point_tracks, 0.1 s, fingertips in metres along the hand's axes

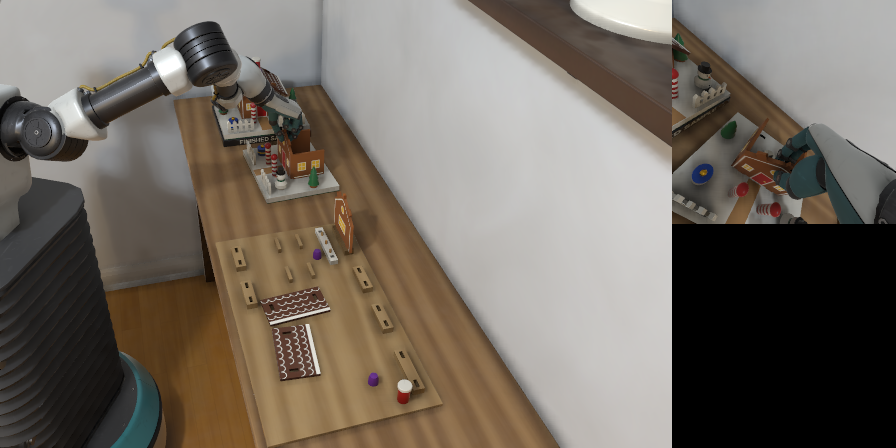R -132 -228 1688, -2 79 61, 93 -20 30, 1, tips 15 38 124, 24 54 125, 6 54 125, -10 43 56, -22 42 51. Base. Camera 955, 3 -80 -60
0: (283.1, 93.3, 1.615)
1: (280.3, 136.1, 1.685)
2: (288.1, 134.8, 1.691)
3 thumb: (0.015, 0.038, 0.124)
4 index: (0.024, 0.054, 0.125)
5 middle: (0.006, 0.054, 0.125)
6 ring: (-0.010, 0.043, 0.056)
7 little: (-0.022, 0.042, 0.051)
base: (0.000, 0.000, 0.000)

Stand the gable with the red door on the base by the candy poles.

0: (282.8, 94.1, 1.616)
1: (280.3, 136.8, 1.686)
2: (287.6, 135.5, 1.692)
3 thumb: (0.016, 0.051, 0.119)
4 index: (0.022, 0.047, 0.122)
5 middle: (0.006, 0.047, 0.121)
